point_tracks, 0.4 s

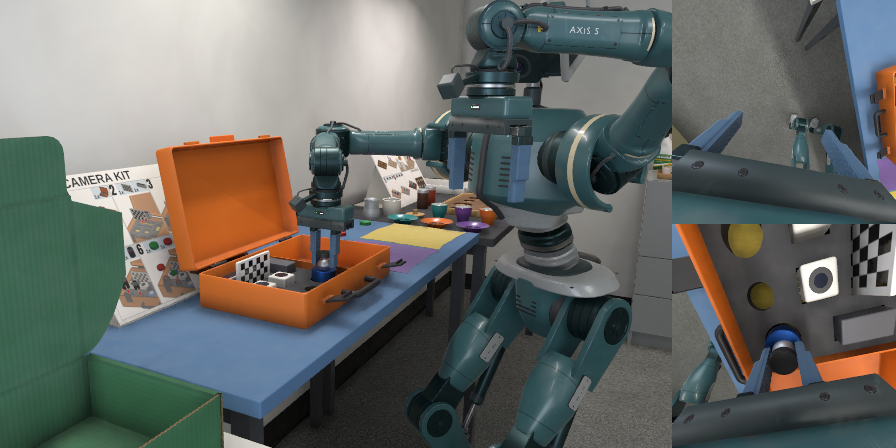R -24 77 1242, -2 98 22, -88 -12 45, 31. L 203 -51 804, -1 98 21, -46 -19 87, 110. Base. Camera 417, 1 -98 -21
0: (324.7, 203.6, 1.216)
1: (334.5, 261.1, 1.231)
2: (313.3, 257.5, 1.254)
10: (489.3, 95.9, 0.778)
11: (453.3, 179.4, 0.860)
12: (517.9, 192.6, 0.747)
base: (0.000, 0.000, 0.000)

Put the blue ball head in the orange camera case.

0: (324.6, 206.9, 1.217)
1: (332.7, 264.0, 1.234)
2: (314.8, 260.9, 1.253)
10: (489.3, 95.9, 0.778)
11: (453.4, 179.4, 0.860)
12: (518.0, 192.5, 0.747)
